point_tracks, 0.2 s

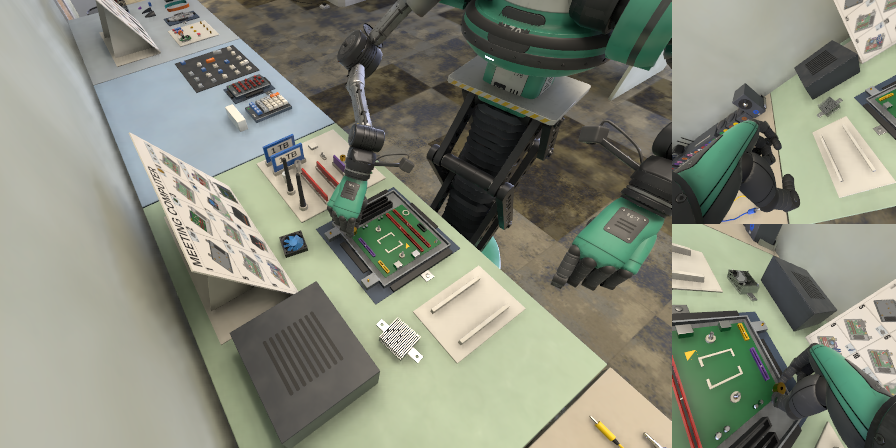R 41 14 839, 4 62 79, -43 72 -54, 5, tips 16 32 125, 16 59 125, 6 45 62, -10 43 56, -22 41 51. L 361 74 540, 4 61 79, 74 -55 39, 24, tips 17 -20 107, 16 -74 108, 6 -44 74, -10 -40 66, -21 -39 59. Base. Camera 703, -5 -61 -79
0: (352.0, 195.2, 0.745)
1: (353.9, 225.0, 0.846)
2: (349.7, 232.6, 0.833)
3: (0.016, 0.032, 0.125)
4: (0.016, 0.059, 0.125)
5: (0.006, 0.045, 0.062)
6: (-0.010, 0.043, 0.056)
7: (-0.022, 0.041, 0.051)
10: (610.2, 223.4, 0.445)
11: (571.9, 261.9, 0.549)
12: (558.3, 279.0, 0.531)
13: (0.017, -0.020, 0.107)
14: (0.016, -0.074, 0.108)
15: (0.006, -0.044, 0.074)
16: (-0.010, -0.040, 0.066)
17: (-0.021, -0.039, 0.059)
base: (0.000, 0.000, 0.000)

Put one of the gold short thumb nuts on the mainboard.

0: (352.4, 196.0, 0.746)
1: (353.8, 226.5, 0.845)
2: (350.5, 232.4, 0.834)
3: (0.016, 0.042, 0.122)
4: (0.018, 0.049, 0.123)
6: (-0.010, 0.043, 0.055)
7: (-0.021, 0.041, 0.051)
10: (610.1, 223.3, 0.445)
11: (571.8, 261.8, 0.549)
12: (558.2, 279.0, 0.531)
13: (0.017, -0.019, 0.107)
